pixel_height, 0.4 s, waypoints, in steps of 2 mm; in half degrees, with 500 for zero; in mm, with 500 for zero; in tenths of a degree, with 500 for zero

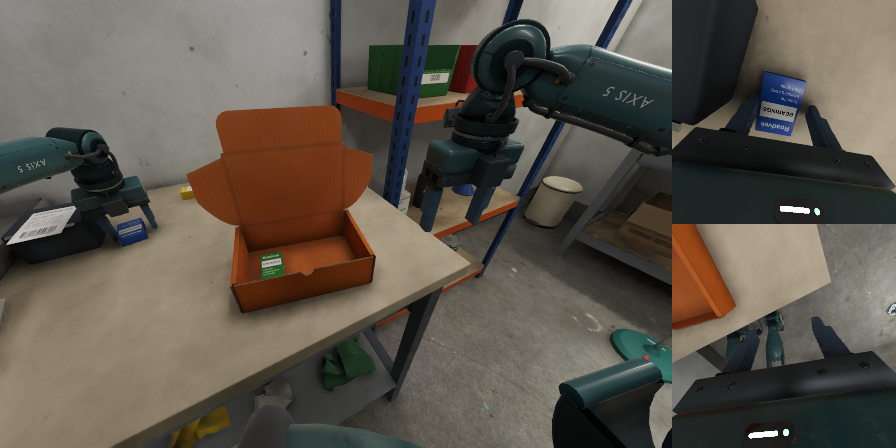R 182 217 306, 1 100 0, 97 -1 24, 74. L -483 346 448, -12 98 13, 78 1 63, 65. Base. Camera 1213, 0 60 80, 100 0 0

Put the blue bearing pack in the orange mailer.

L133227434500500500492 B500500500
